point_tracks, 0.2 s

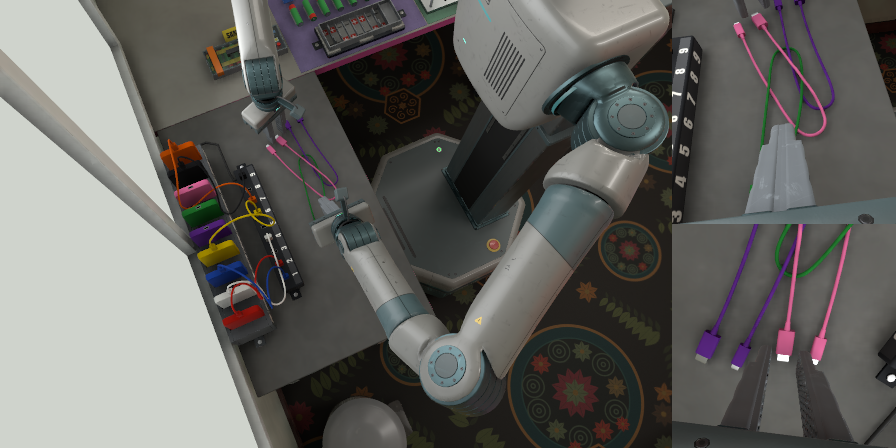R -151 -229 1318, 0 29 96, -67 71 -21, 26. L -28 -49 1240, -28 -34 90, 90 -42 13, 0. Base. Camera 1226, 0 -29 -96
0: (269.7, 108.8, 1.203)
1: (281.7, 126.4, 1.323)
2: (269.1, 138.5, 1.313)
10: (338.0, 218.9, 1.132)
11: (327.2, 200.6, 1.241)
12: (319.6, 204.1, 1.239)
base: (0.000, 0.000, 0.000)

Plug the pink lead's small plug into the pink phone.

0: (270.6, 112.8, 1.222)
1: (282.3, 129.8, 1.341)
2: (270.0, 141.9, 1.332)
10: (338.0, 218.9, 1.132)
11: (327.2, 200.5, 1.241)
12: (319.5, 204.1, 1.239)
